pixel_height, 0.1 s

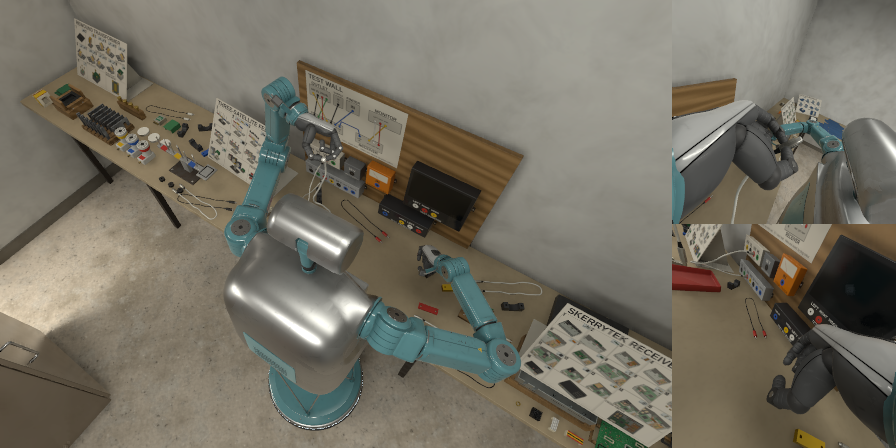R 304 1238 615, -26 96 1, 3 0 100, 11, tips 18 29 107, 17 66 108, 7 43 74. L -24 747 662, 9 50 -86, -99 0 -11, 0, tips 18 -35 106, 20 -56 108, 7 -45 62. Base. Camera 1418, 0 84 54, 100 -1 0

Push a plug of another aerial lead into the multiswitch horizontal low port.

R418264179500500500501t500500500i500500500m500501500 L324162671500500500499t501492496i501508495m500500500 B500486500
